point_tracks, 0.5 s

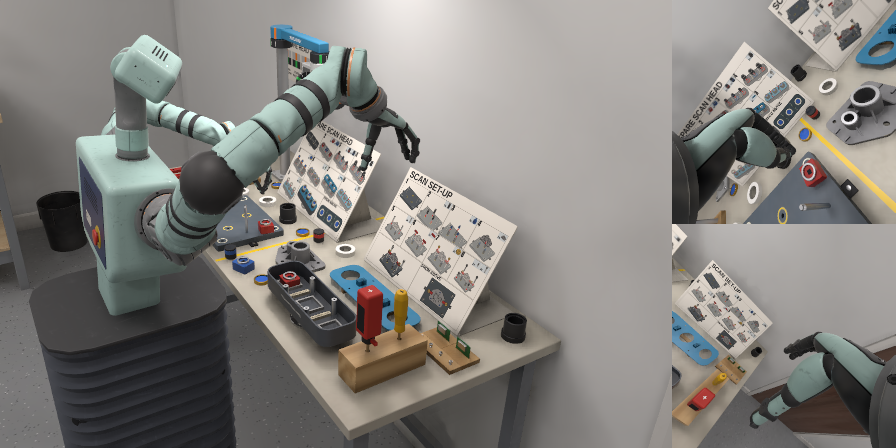R 93 -115 1156, -1 88 47, 87 -23 45, 81, tips 13 -10 103, 18 89 104, 3 90 105. L -217 -97 1874, -1 89 46, -91 18 -37, 0, tips 9 -41 102, 15 -40 104, 2 -42 105. Base. Camera 1746, 1 -89 -46
0: (389.6, 94.9, 1.100)
1: (362.6, 164.8, 1.133)
2: (408.7, 154.7, 1.178)
3: (0.013, -0.010, 0.103)
4: (0.018, 0.089, 0.104)
5: (0.003, 0.090, 0.105)
10: (259.0, 151.5, 1.819)
11: (257.6, 190.5, 1.871)
12: (264.1, 189.4, 1.878)
13: (0.009, -0.041, 0.102)
14: (0.015, -0.040, 0.104)
15: (0.002, -0.042, 0.105)
base: (0.000, 0.000, 0.000)

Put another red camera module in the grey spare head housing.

0: (389.4, 92.9, 1.106)
1: (362.6, 162.6, 1.139)
2: (408.5, 152.9, 1.184)
10: (259.8, 152.7, 1.835)
11: (247.3, 190.9, 1.888)
12: (275.6, 190.9, 1.890)
13: (0.010, 0.000, 0.102)
14: (0.020, -0.077, 0.107)
15: (0.001, -0.075, 0.107)
base: (0.000, 0.001, 0.000)
